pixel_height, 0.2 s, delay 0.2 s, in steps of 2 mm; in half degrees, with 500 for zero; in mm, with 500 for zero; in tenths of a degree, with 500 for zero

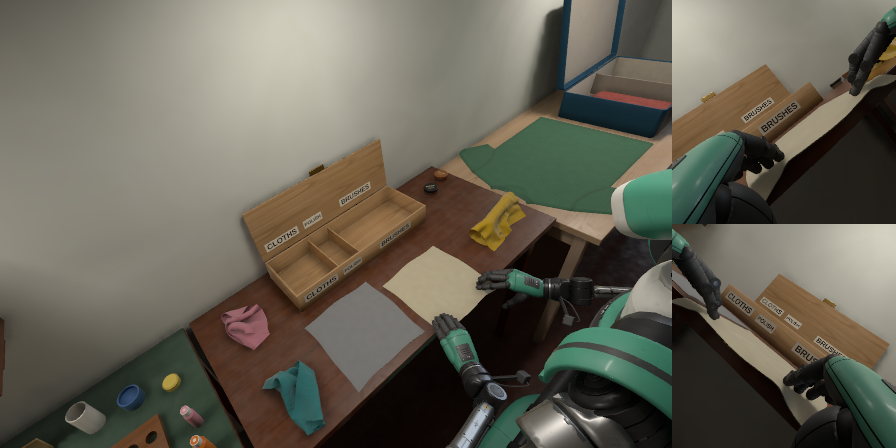R 346 915 644, -60 76 26, -70 -65 29, 96, tips 15 -9 124, 21 102 125, 4 103 125, -13 102 122, -27 100 104. L 192 916 519, -12 76 64, 15 66 -74, 96, tips 15 12 123, 21 -103 125, 4 -104 125, -12 -106 122, -27 -101 104. Base. Camera 1692, -10 65 75, 99 15 0

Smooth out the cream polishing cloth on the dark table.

R492295388500500499496t500500501i500499500m500497500r500499500l500500500 L451336387499500500488t500499500i500510503m500501501r500502500l499498499 B500500500
